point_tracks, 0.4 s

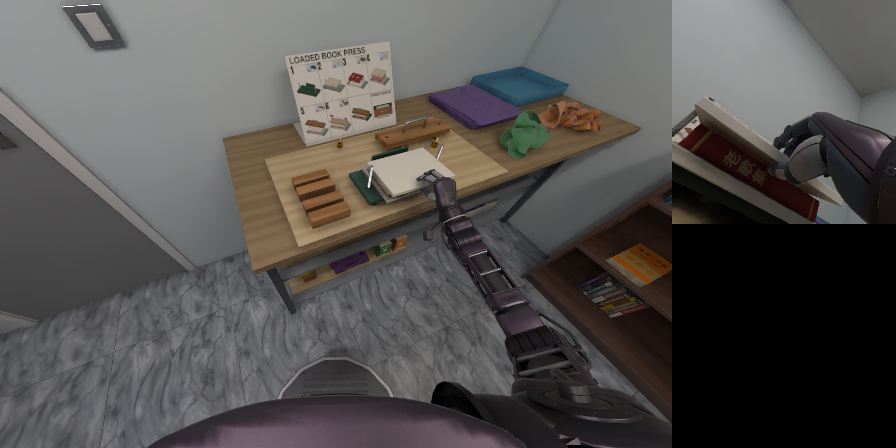R 250 -124 645, -33 -50 80, -3 -84 -54, 7, tips 14 26 105, 24 45 104, 6 48 103, -8 36 47, -18 35 42. Base. Camera 529, 0 -61 -80
0: (452.8, 197.2, 0.549)
1: (420.8, 184.5, 0.653)
2: (422.5, 175.5, 0.638)
3: (0.014, 0.026, 0.105)
4: (0.024, 0.045, 0.104)
5: (0.006, 0.048, 0.103)
6: (-0.008, 0.036, 0.047)
7: (-0.018, 0.035, 0.042)
base: (0.000, 0.000, 0.000)

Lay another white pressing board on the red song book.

0: (452.2, 198.1, 0.552)
1: (420.5, 184.8, 0.654)
2: (421.6, 178.3, 0.644)
3: (0.018, 0.056, 0.093)
4: (0.016, 0.033, 0.099)
5: (0.005, 0.039, 0.100)
6: (-0.009, 0.036, 0.047)
